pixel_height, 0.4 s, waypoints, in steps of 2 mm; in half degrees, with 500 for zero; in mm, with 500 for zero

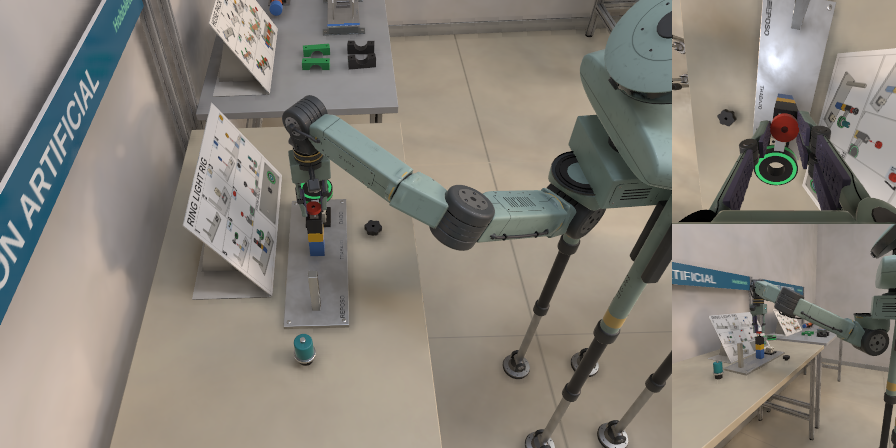R -92 946 918, -1 100 0, -99 0 -15, 33. Camera 1979, -3 74 67, 100 4 0

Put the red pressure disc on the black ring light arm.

R313208507500500500519
